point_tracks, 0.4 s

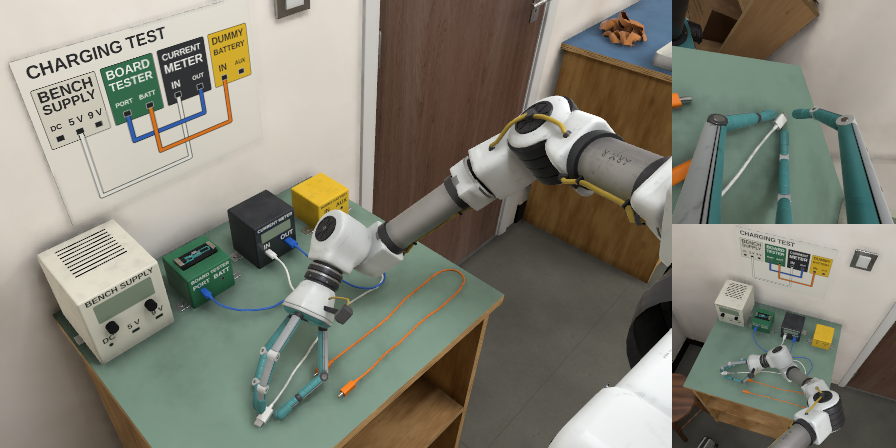R -106 281 880, -39 89 -25, -89 -43 -13, 29, tips 0 -21 199, 18 10 200, -18 11 199. Camera 1593, -1 -77 -64
0: (298.0, 332.6, 0.910)
1: (280.9, 411.6, 0.883)
2: (251.6, 399.2, 0.877)
3: (0.000, -0.021, 0.199)
4: (0.018, 0.010, 0.200)
5: (-0.018, 0.011, 0.199)

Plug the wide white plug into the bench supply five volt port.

0: (297.7, 333.9, 0.912)
1: (277.5, 411.6, 0.885)
2: (254.2, 401.6, 0.880)
3: (0.000, -0.017, 0.199)
4: (0.013, 0.007, 0.200)
5: (-0.014, 0.008, 0.199)
